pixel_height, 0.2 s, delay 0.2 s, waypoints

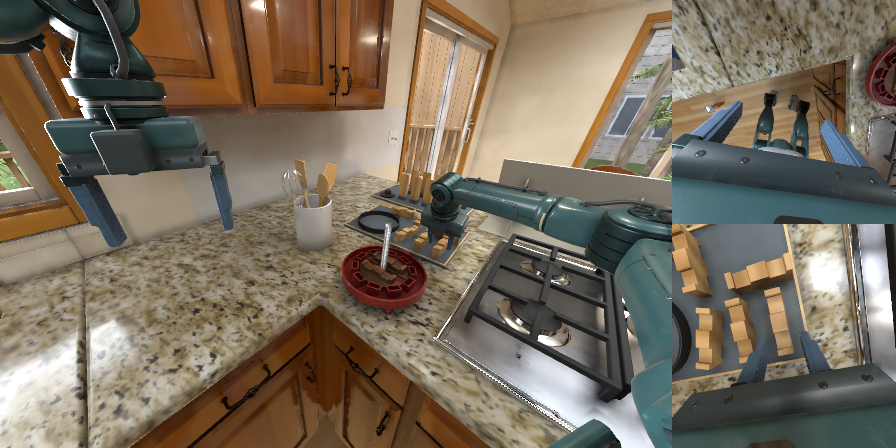R 319 375 575, 24 93 29, 74 1 -67, 44. L -200 134 242, 0 100 0, 95 0 31, 110. Base. Camera 436, 0 48 88, 100 0 0

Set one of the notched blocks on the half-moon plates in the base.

R438247037500499500467 L173226301 B500500500
